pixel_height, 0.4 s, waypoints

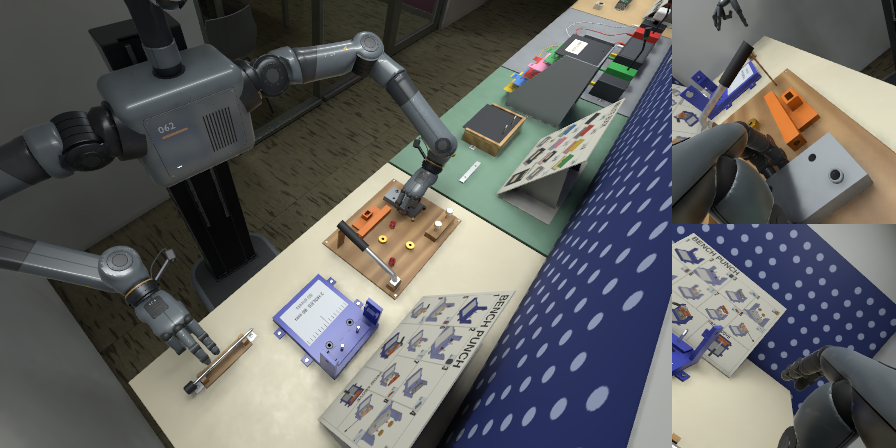R -266 735 224, 37 87 -33, 65 -50 -58, 96, tips 17 -13 122, 29 106 123, 6 107 125, -13 40 67. L 271 853 723, 0 100 0, 66 0 75, 53, tips 17 -12 124, 27 -81 125, 6 -81 124, -13 -40 64. Base. Camera 874, 3 80 59, 100 -4 0

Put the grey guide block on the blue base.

R197340139t500500500i500500500m500500500r500500500 L408196075500491500485t502467493i499519497m500519495r500500495 B500500500
